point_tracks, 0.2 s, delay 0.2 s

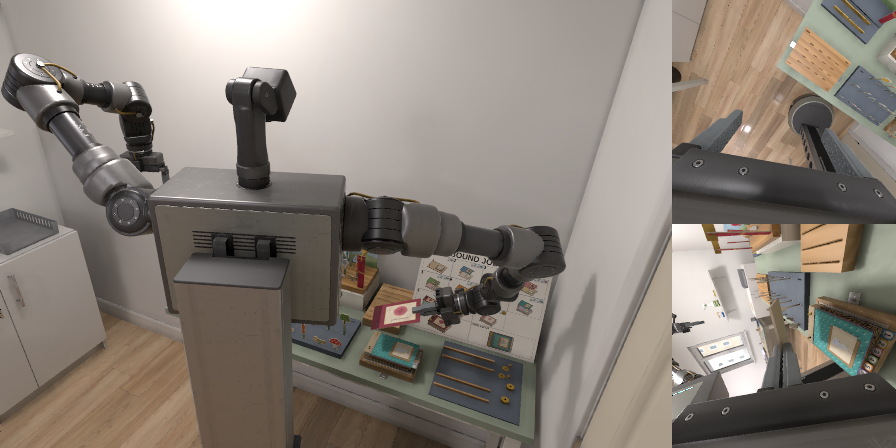R 249 270 1304, -91 24 34, 36 85 39, 1. L -571 -98 1286, -3 89 45, 100 6 -6, 110. Base. Camera 1797, 3 -89 -45
0: (454.9, 303.9, 1.263)
1: (414.6, 307.9, 1.300)
2: (416.6, 313.2, 1.308)
10: (140.0, 152.7, 1.232)
11: (167.9, 192.1, 1.282)
12: (126.5, 189.7, 1.290)
base: (0.000, 0.000, 0.000)

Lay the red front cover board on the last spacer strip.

0: (453.5, 343.8, 1.241)
1: (413.0, 335.8, 1.288)
2: (413.5, 341.1, 1.295)
10: (140.1, 152.7, 1.232)
11: (168.0, 192.1, 1.282)
12: (126.5, 189.7, 1.290)
